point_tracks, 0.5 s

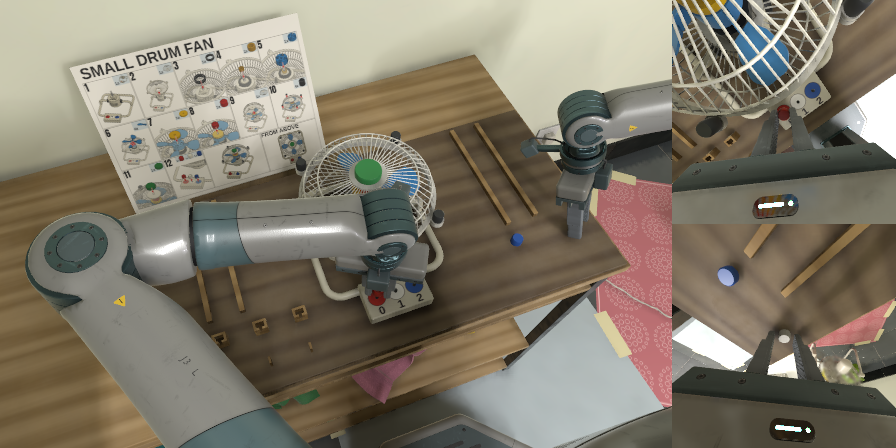R 470 -1 944, 31 63 71, 51 -74 43, 34. L 73 111 836, 5 43 90, 98 15 -12, 21. Base. Camera 849, -2 -51 -86
0: (579.8, 179.7, 0.859)
1: (573.0, 233.1, 0.932)
2: (581.3, 212.3, 0.956)
10: (380.0, 262.0, 0.728)
11: (389.2, 289.3, 0.834)
12: (365.6, 285.4, 0.838)
base: (0.000, 0.000, 0.000)

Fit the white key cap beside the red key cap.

0: (579.8, 179.7, 0.859)
1: (575.5, 226.5, 0.939)
2: (578.7, 218.7, 0.948)
10: (379.2, 267.8, 0.739)
11: (382.5, 293.1, 0.845)
12: (371.0, 291.2, 0.848)
